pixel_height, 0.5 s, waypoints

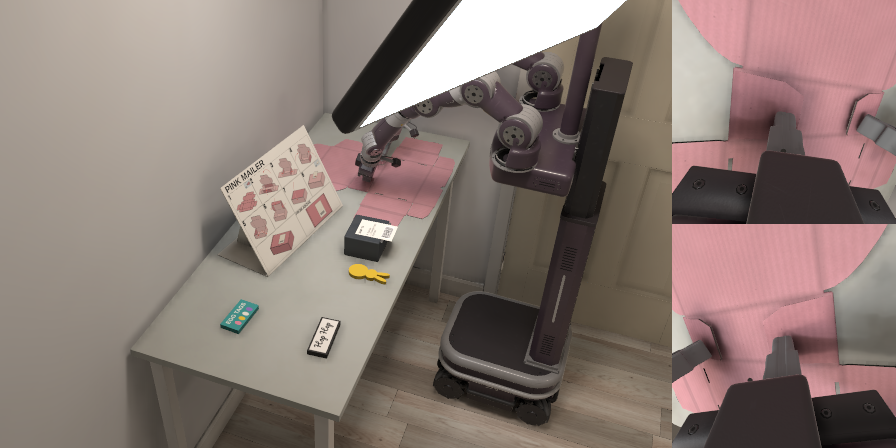R 165 1435 2271, -34 89 -29, 35 41 84, 0. L 112 1435 2138, -5 89 45, 35 -41 84, 0. Base. Camera 1461, 0 61 79, 100 0 0

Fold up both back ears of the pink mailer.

R387138092510496487501 L368165094483503496500 B500500500
